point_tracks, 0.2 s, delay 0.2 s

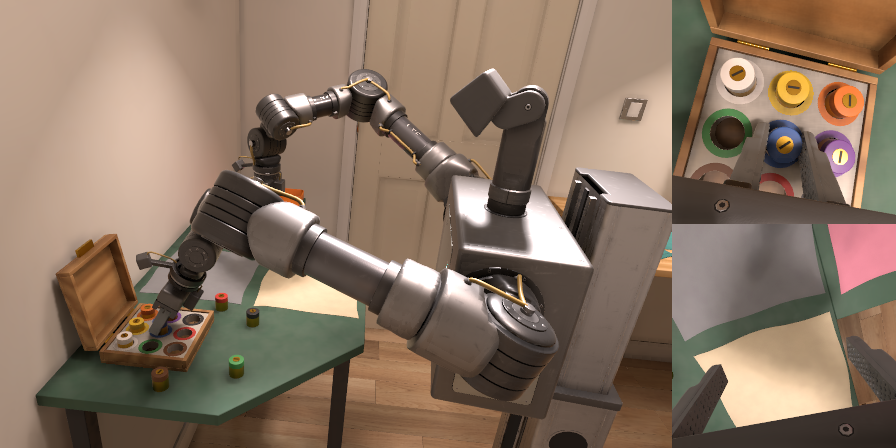R -182 -10 1225, -7 91 40, 20 -38 90, 110. L -363 204 969, -53 76 37, 8 -40 91, 28. Base. Camera 642, 7 -91 -40
0: (265.6, 175.0, 1.177)
1: (256.5, 228.8, 1.166)
2: (273.0, 210.2, 1.283)
10: (182.4, 280.0, 0.924)
11: (163.5, 315.1, 0.991)
12: (153.7, 328.8, 0.947)
base: (0.000, 0.000, 0.000)

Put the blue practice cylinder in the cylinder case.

0: (265.7, 175.0, 1.177)
1: (256.6, 228.7, 1.166)
2: (273.1, 210.1, 1.283)
10: (182.8, 281.1, 0.924)
11: (161.1, 319.9, 0.978)
12: (157.0, 325.7, 0.960)
